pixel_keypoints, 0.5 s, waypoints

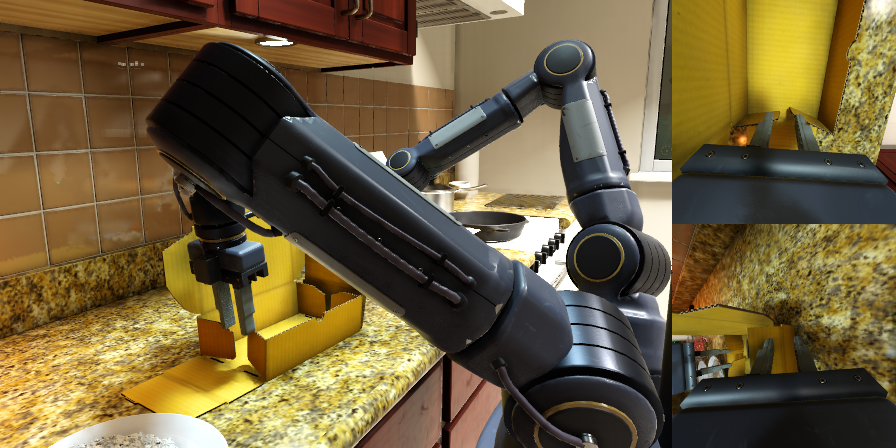R -13 70 956, -66 75 -4, 50 48 72, 29. L -142 140 744, 10 95 29, 79 10 -61, 32. Base. Camera 341, -2 -98 -19

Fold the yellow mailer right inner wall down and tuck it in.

R513501450463577453486590475 L387536500413660497387646501 B500500500
